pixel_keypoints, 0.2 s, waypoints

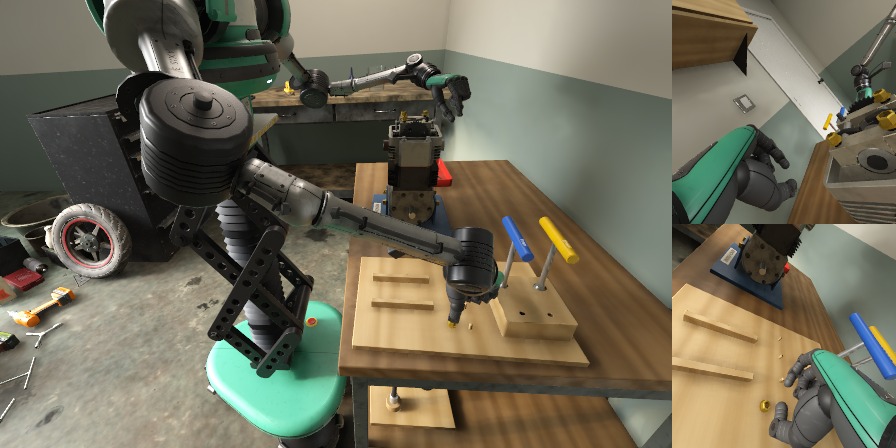R 219 150 569, 8 84 54, 51 -50 70, 11, tips 17 29 106, 18 66 108, 6 43 74, -10 40 66, -21 39 60. L 314 -289 839, 30 95 -5, -27 14 95, 7, tips 15 -32 124, 15 -62 125, 6 -44 74, -10 -40 66, -22 -39 60. Base. Camera 1242, -6 -86 -51

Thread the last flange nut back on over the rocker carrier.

R628565518617652511621631518i500500500m500500500r500500500l500500500 L603272500613340505621331496t500500500i500500500m500500499r500500500l500500500
